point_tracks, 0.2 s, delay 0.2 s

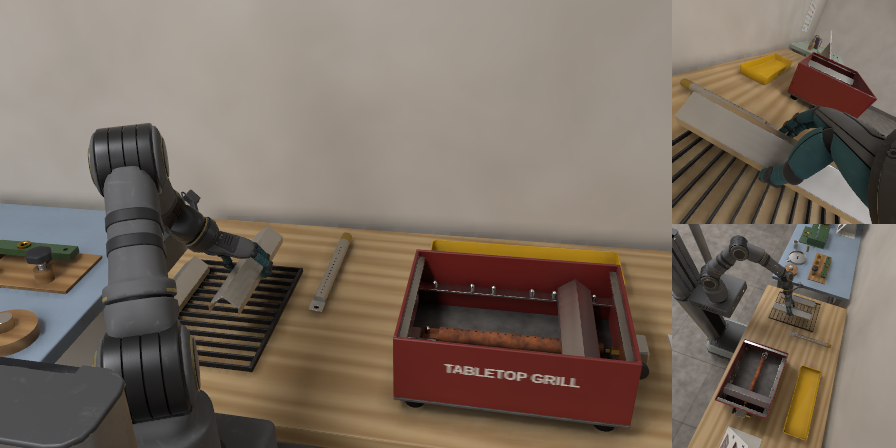R -162 84 1327, 14 60 78, 97 7 -23, 51, tips 12 7 104, 20 70 105, 6 70 105. Base. Camera 1621, -4 -88 -47
0: (231.4, 229.5, 1.233)
1: (230.2, 266.4, 1.335)
2: (266.0, 269.4, 1.319)
3: (0.012, 0.007, 0.104)
4: (0.020, 0.070, 0.105)
5: (0.006, 0.070, 0.105)
base: (0.000, 0.000, 0.000)

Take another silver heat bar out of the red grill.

0: (192.2, 251.6, 1.282)
1: (197.2, 285.8, 1.382)
2: (224.2, 288.4, 1.370)
3: (0.015, 0.028, 0.102)
4: (0.019, 0.059, 0.104)
5: (0.005, 0.059, 0.104)
